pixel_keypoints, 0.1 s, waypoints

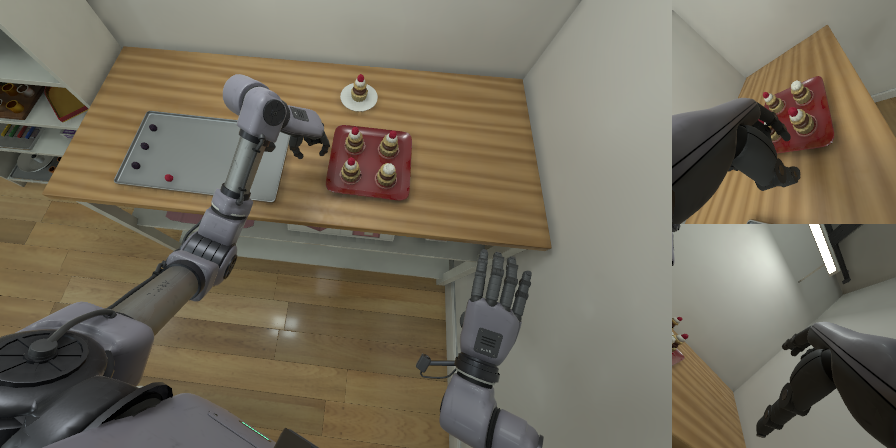R 272 104 519, 44 -58 69, -7 -79 -61, 96, tips 15 -12 123, 26 105 124, 5 106 125, -16 106 122, -40 102 103. L -65 -185 721, 0 35 94, -96 27 -10, 24, tips 15 -19 125, 23 -73 125, 5 -43 74, -11 -40 66, -27 -38 59. Base. Camera 1524, 0 -36 -93

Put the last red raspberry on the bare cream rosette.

R638664500637611500653549501i500500500m500500500r500500500 L434344499436396499452389499t500500500i500499500m500500500r500500499l500500500 B500500500
